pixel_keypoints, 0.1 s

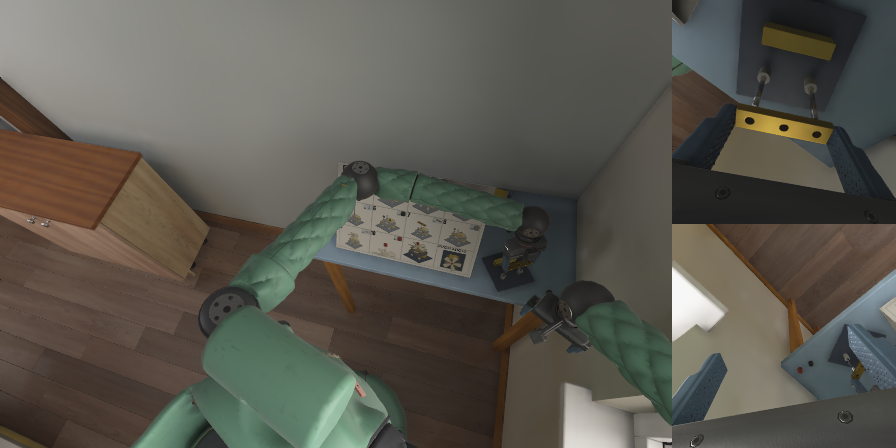R 498 247 868, 15 47 87, -67 -60 44, 110. L 588 125 1186, 20 63 75, 96 -27 -2, 83. Base. Camera 1296, -15 -47 -87

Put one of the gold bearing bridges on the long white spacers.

R729636500735686500685626500 L688524502694551502666563502 B500500500
